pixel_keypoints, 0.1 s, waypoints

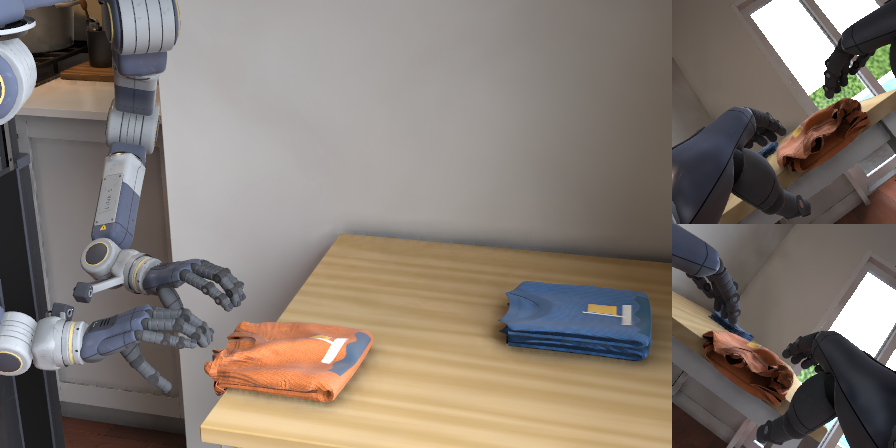R -215 190 1404, 80 56 24, 60 -75 -27, 88, tips 15 -5 124, 21 98 126, 4 98 125, -13 99 122, -27 95 107. L -187 147 1519, 67 72 -18, -51 63 59, 83, tips 15 2 125, 21 -96 126, 3 -96 126, -13 -96 122, -27 -96 107. Base. Camera 707, -1 -93 -36

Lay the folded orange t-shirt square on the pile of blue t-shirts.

R286652507346750507381658505t500500500i500501500m500500500r500500500l499504498 L338578504378688497403621496t500500500i500500500m500499500r500500500l500499500 B500500500
